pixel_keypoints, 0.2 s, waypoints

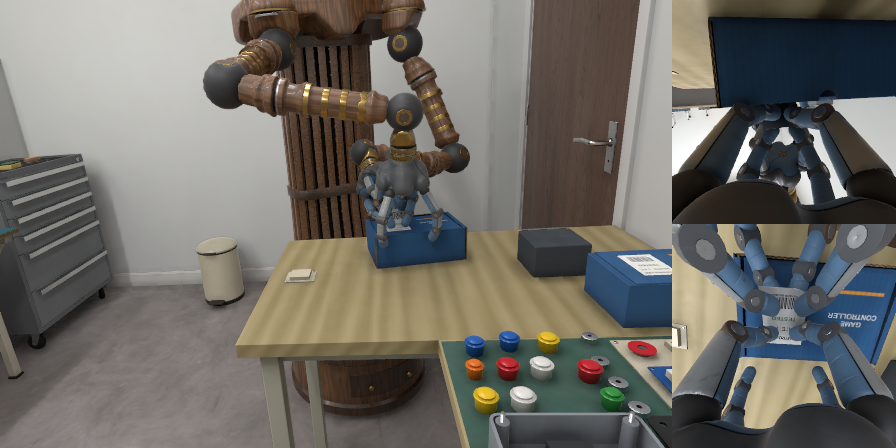R 161 2 1068, 5 86 51, 81 26 -52, 90, tips 0 -25 179, 24 0 179, 0 85 179, -84 0 179. L 152 -33 1133, 24 67 -70, 71 37 60, 18, tips 0 14 179, 18 -2 179, -1 -24 176, -24 0 179. Base. Camera 440, -8 -95 -31

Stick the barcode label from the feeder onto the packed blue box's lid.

R565437503543494504584512500t500500499i502502502m500499500r501500500 L542440499563486502551476496t500508504i494503501m500499499r499500500 B500500500
